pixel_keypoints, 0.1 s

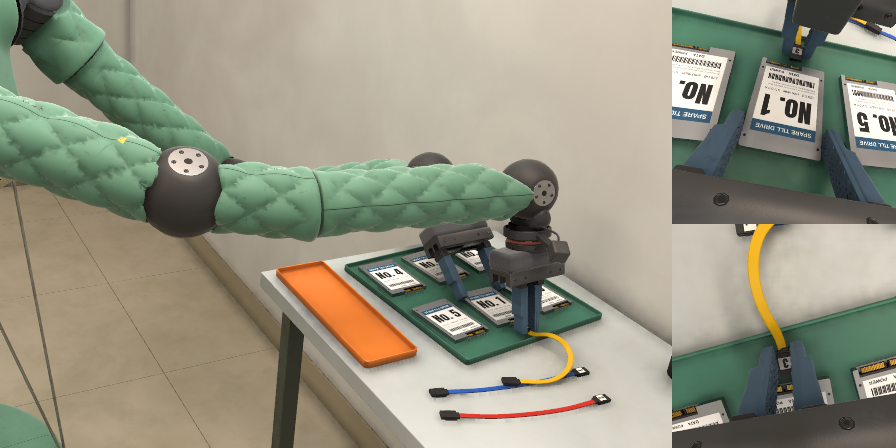R 289 152 1287, 4 98 21, -85 14 -51, 13. L 232 104 1373, 35 88 -34, -85 14 -50, 69. Camera 671, 10 -90 -42

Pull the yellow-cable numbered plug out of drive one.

R689534500693646497683650502 L612497500623600502660588498
